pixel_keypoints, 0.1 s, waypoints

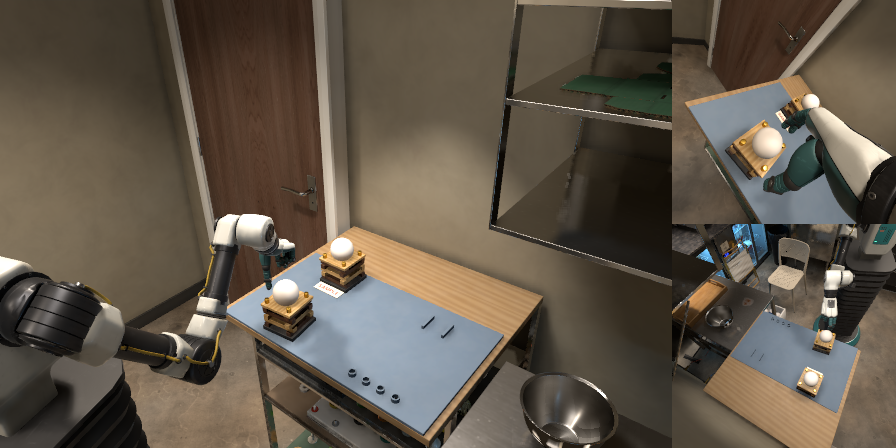R -162 133 1345, 5 87 49, 25 -49 83, 85, tips 15 -3 124, 24 96 125, 6 96 125, -10 41 66, -21 39 60. Base. Camera 983, -5 -87 -48

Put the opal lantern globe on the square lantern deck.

R421536458420611460434579458t500500500i500500500m500500500r500500500l500500500 B500500500
